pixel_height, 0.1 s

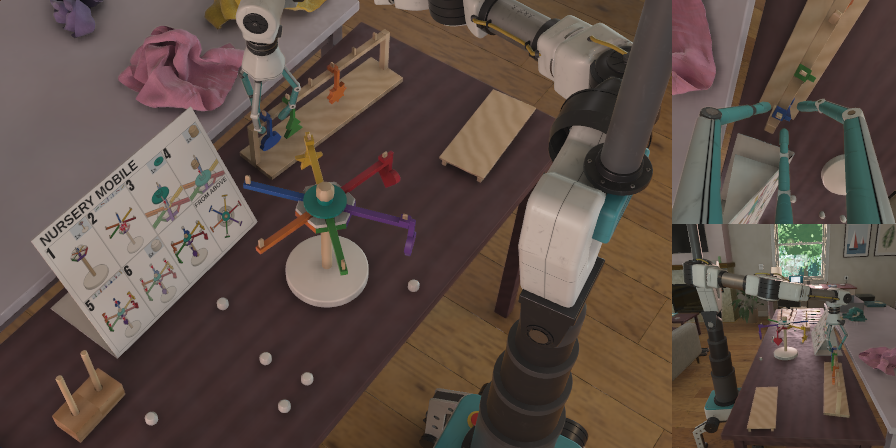R -153 1445 1391, -2 100 3, 69 4 -72, 47, tips 0 -30 200, 26 15 199, -26 15 200. Base. Camera 1574, -1 79 61, 100 1 0

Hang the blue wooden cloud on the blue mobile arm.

R266116129500500500494t500504500i497498500m504497500 B500500500
